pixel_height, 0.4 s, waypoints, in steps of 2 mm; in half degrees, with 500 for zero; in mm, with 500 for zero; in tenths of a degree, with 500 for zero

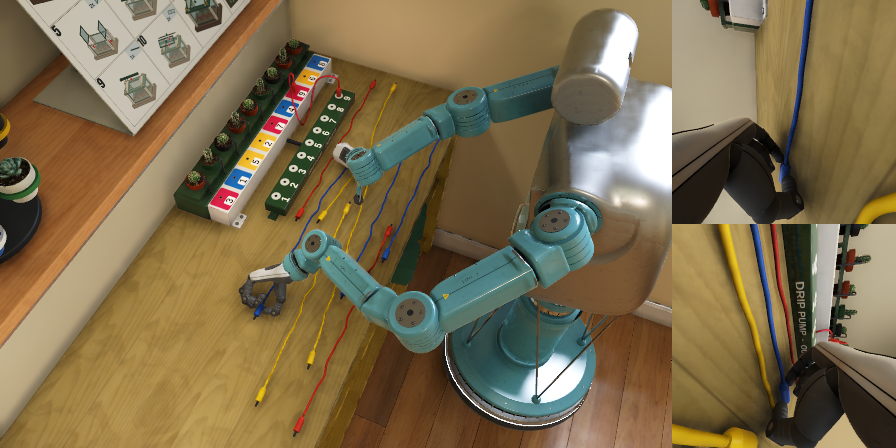R 62 1233 1103, 42 71 56, -80 1 60, 12, tips 15 28 106, 18 66 107, 6 44 74. L -175 1233 638, -28 71 -65, 92 0 -39, 11, tips 17 -28 106, 17 -66 108, 6 -43 74. Base. Camera 2035, 0 81 58, 100 0 0

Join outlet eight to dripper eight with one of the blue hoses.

R356157400501506501501t508500501m500500500 L257312399500500499501t501501500i500501500m500500500 B500500500
